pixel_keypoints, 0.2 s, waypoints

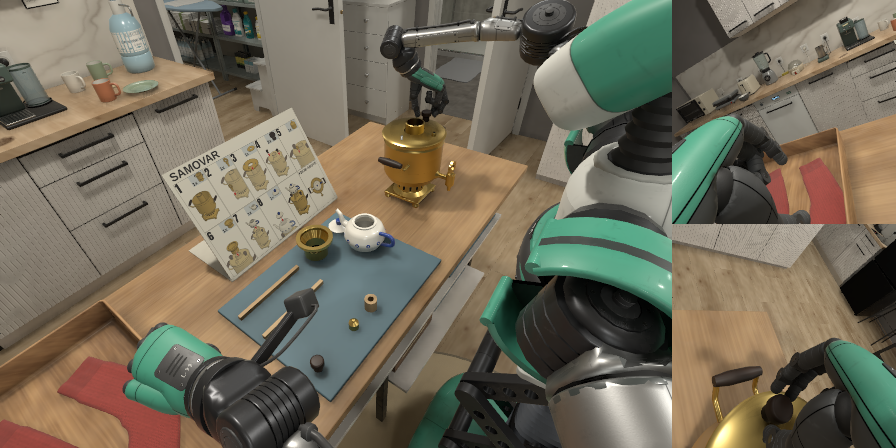R 254 -316 1043, 7 75 65, 99 -10 1, 30, tips 14 24 124, 24 68 126, 6 69 125, -10 42 56, -22 42 51. L -190 171 465, -28 43 86, 86 51 3, 32, tips 16 -14 124, 15 -79 126, 6 -44 74, -10 -40 66, -21 -39 60. Base. Camera 699, -6 -76 -65

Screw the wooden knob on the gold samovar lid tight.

R593266500579332499599330500t501501500i500502499m500500500r501498505l501498505 L339681499368719500328685499t500500500i500500500m500500500r500500499l501500499 B500500500
